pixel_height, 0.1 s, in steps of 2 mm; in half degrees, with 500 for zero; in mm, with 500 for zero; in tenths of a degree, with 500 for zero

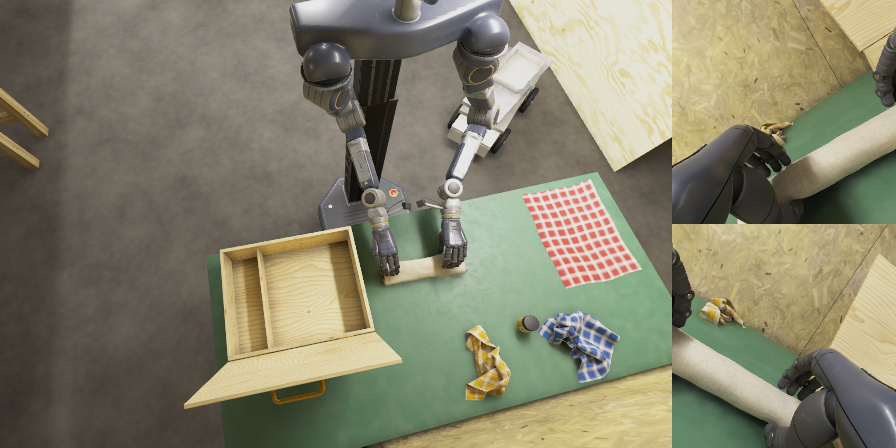R 188 1177 340, 20 82 -54, 9 -57 -82, 42, tips 15 18 124, 21 76 125, 4 75 125, -13 76 122, -28 78 109. L 358 1174 362, -7 81 -58, -9 57 82, 40, tips 15 -19 124, 21 -74 126, 4 -74 126, -12 -75 122, -27 -77 110. Base. Camera 2060, 0 92 39, 100 0 0

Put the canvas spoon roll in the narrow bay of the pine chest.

R392265443504500500506t500497500i500502500m500503500r500503500l500503500 L442258443505500500508t500503500i500496500m500496500r500496500l500496500 B500500500
